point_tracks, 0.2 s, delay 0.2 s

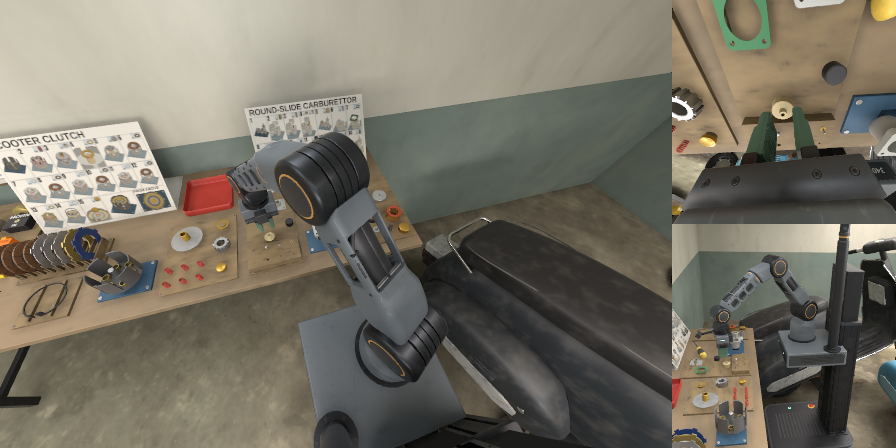R -220 -2 720, 2 60 80, 92 -32 22, 23. Base. Head -17 54. Camera 650, 0 -59 -80
0: (253.4, 195.8, 0.625)
1: (258.0, 224.7, 0.716)
2: (271.5, 220.3, 0.725)
base: (0.000, 0.000, 0.000)
head: (-0.295, 0.935)

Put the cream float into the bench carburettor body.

0: (253.9, 200.7, 0.634)
1: (258.2, 228.3, 0.726)
2: (271.7, 224.3, 0.735)
